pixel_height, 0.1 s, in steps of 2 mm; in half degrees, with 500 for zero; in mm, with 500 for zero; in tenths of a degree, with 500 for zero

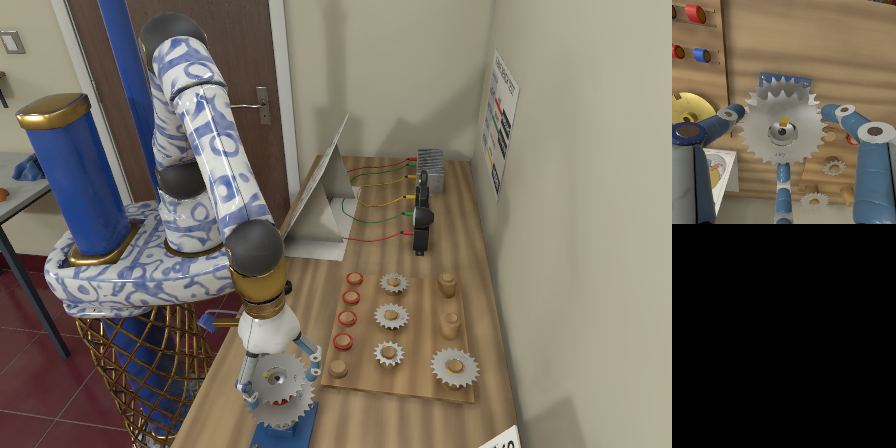R -116 584 457, 1 100 0, 53 0 85, 95, tips 0 -57 147, 48 27 147, -47 27 146. Base. Camera 1553, -2 55 84, 100 3 0

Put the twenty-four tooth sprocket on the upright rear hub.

R276373483500500500485t500506500i490495500m509495500 B500500500
